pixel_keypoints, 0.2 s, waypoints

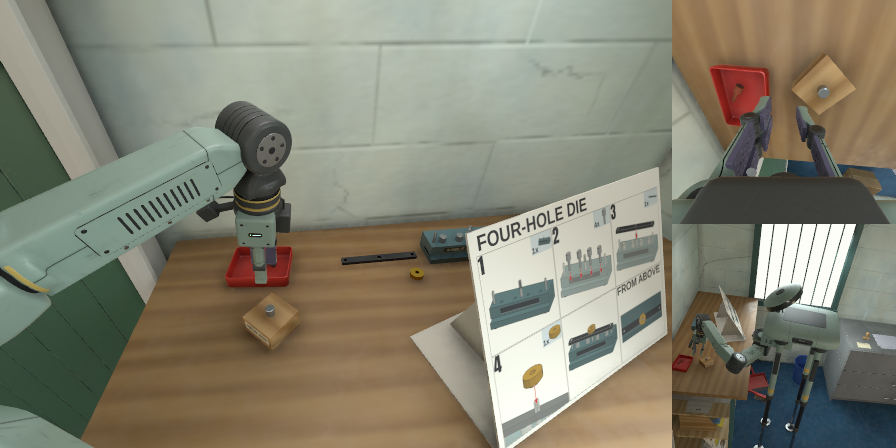R -131 74 519, -13 72 68, 6 69 -72, 32. Base. Camera 1352, 0 -81 -59

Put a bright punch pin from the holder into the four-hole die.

R420502461431568455428603444
